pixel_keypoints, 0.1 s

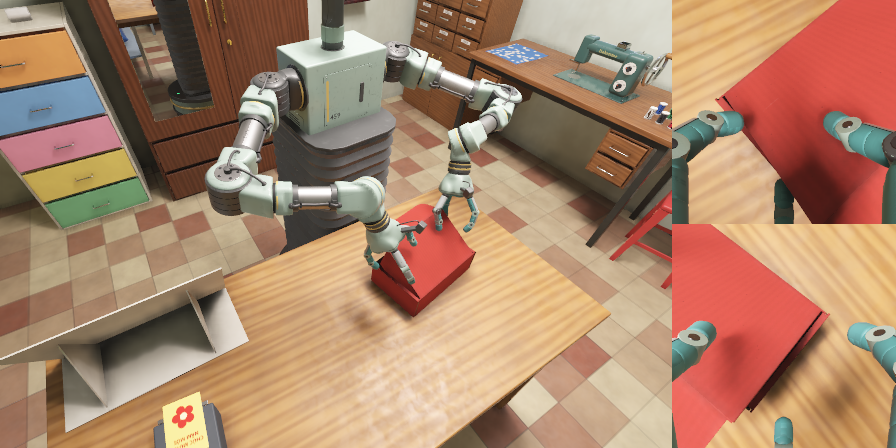R 161 97 908, 43 65 62, -60 72 -34, 115, tips 0 -67 146, 56 32 147, -56 32 147. L 330 1 1029, -5 95 31, -85 12 -51, 73, tips 0 44 147, 38 -23 147, -39 -22 147. Base. Camera 876, 1 -70 -71

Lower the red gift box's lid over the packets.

R551476478581506477538554487t500500500i502501500m498501500 L619438500602502502622496498t500499499i500500500m500501499 B500500500
